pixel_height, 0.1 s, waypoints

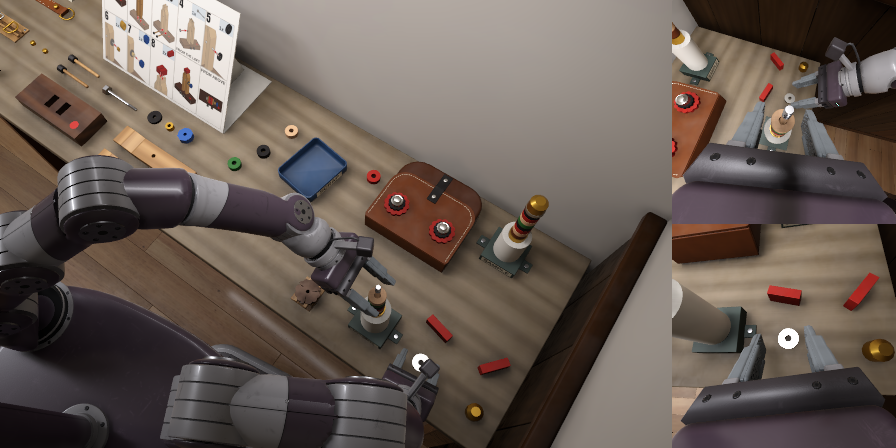R 113 1053 169, 32 73 60, 89 -1 -46, 55. L 34 899 264, 62 70 -34, -49 1 -87, 53. Base. Camera 1104, -4 91 41, 100 4 0

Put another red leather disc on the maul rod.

R417364051500499500500 L365281215500500500500 B500500500
